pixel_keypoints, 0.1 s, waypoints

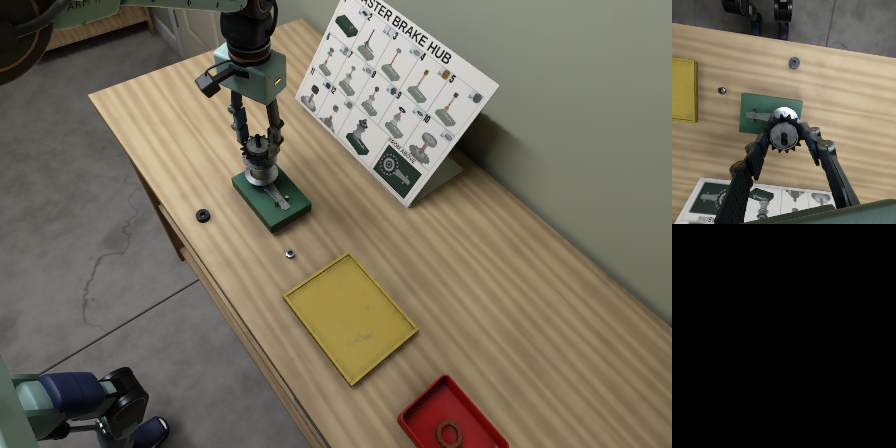R -146 -159 768, -9 54 84, -88 -44 19, 57. Base. Camera 1573, 8 -54 -84

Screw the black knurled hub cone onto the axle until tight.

R416281479439376481404350482 B500500500
